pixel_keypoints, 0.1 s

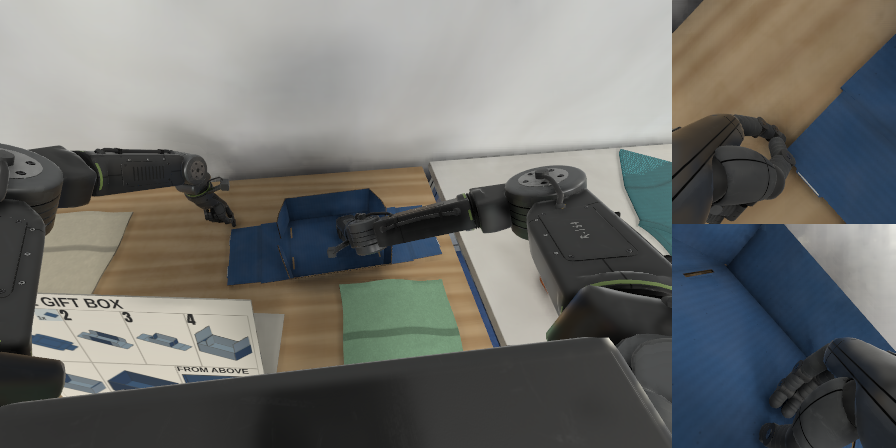R 23 44 723, 0 54 84, -32 -80 51, 13, tips 13 26 104, 18 52 105, 3 53 105, -10 53 102, -23 55 92. L -310 17 705, 10 96 27, 6 27 -96, 0, tips 27 -66 80, 24 -92 102, 5 -34 54, -8 -31 49, -19 -31 46. Base. Head -6 57. Camera 648, 0 -54 -84

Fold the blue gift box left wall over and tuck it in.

R508488507510532504505514509t501499500i500501500m500499500r500500500l500499500 L367448493379513494382510494t500500500i500501501m500500500r500500500l500500500 B500500500
